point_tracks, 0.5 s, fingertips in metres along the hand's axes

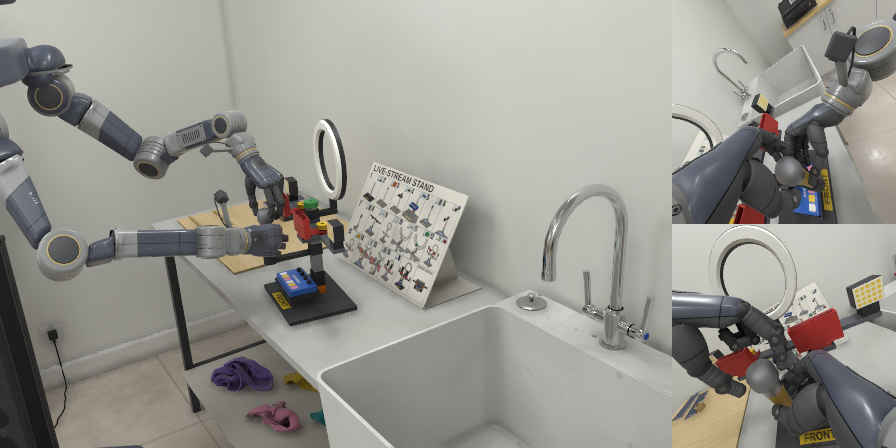R -169 28 1714, -3 7 100, 99 -10 4, 17, tips 14 29 124, 19 62 126, 3 62 125, -13 57 121, -27 58 109. L -175 -27 1699, 7 93 36, -74 -20 65, 46, tips 15 -16 124, 23 -78 126, 6 -78 125, -10 -40 60, -21 -40 55. Base. Camera 828, -8 -93 -36
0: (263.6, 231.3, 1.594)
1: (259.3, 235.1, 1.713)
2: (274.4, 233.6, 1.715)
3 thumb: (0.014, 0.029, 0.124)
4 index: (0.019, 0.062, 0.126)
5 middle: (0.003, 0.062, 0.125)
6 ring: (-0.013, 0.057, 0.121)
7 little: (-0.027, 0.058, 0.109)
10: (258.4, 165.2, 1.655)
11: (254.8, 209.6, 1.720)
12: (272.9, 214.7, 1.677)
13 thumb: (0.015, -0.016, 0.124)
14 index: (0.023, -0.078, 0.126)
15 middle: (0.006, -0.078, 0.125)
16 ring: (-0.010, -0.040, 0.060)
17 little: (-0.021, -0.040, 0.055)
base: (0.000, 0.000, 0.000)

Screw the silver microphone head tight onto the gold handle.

0: (263.8, 231.8, 1.594)
1: (262.4, 235.2, 1.713)
2: (271.6, 234.3, 1.714)
3 thumb: (0.017, 0.062, 0.110)
4 index: (0.020, 0.039, 0.116)
5 middle: (0.004, 0.053, 0.121)
6 ring: (-0.013, 0.056, 0.120)
10: (259.1, 165.5, 1.654)
11: (251.1, 214.8, 1.688)
12: (277.6, 210.0, 1.706)
13 thumb: (0.016, -0.016, 0.124)
16 ring: (-0.010, -0.040, 0.065)
17 little: (-0.021, -0.040, 0.058)
